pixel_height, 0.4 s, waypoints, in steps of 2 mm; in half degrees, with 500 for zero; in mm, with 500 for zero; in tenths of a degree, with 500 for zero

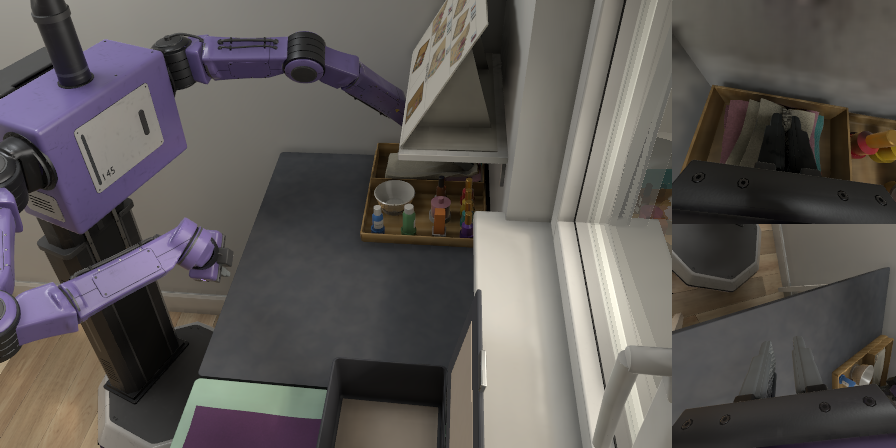R -301 933 960, 9 82 56, 12 -57 81, 23. L 275 1012 1380, 70 70 -12, -16 0 -99, 8. Base. Camera 1829, -5 66 75, 100 7 0

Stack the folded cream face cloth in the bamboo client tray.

R222264448 L467163407500499501498 B500500500
